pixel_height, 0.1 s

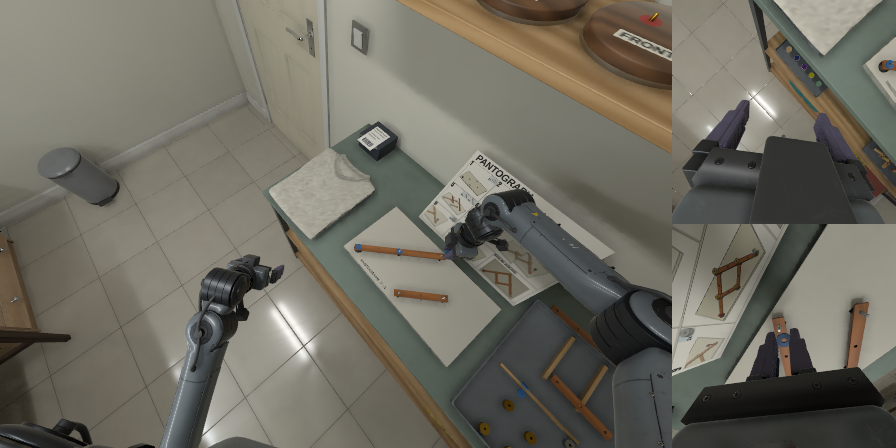R 363 768 266, 0 100 0, -12 0 -99, 19. L -207 700 201, 9 88 46, 98 2 -22, 94. Base. Camera 864, 0 90 43, 100 0 0

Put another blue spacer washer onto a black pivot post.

R446249089500503500498 L262266163500500500500 B500500500
